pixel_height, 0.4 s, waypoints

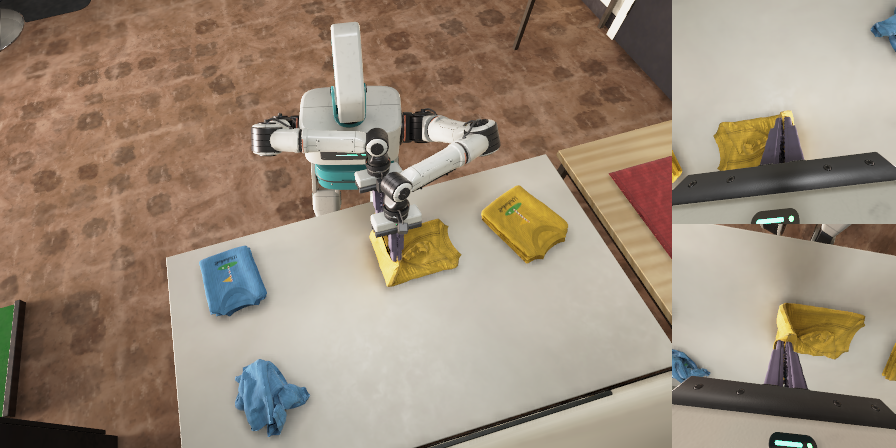R 58 1145 667, 4 95 -32, 96 5 27, 3. L 95 1145 528, 3 96 -28, -96 -5 -26, 4. Base. Camera 1344, -6 87 49, 100 7 0

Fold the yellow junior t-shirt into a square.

R380213199499500500499 L396254200499500500499 B500500500
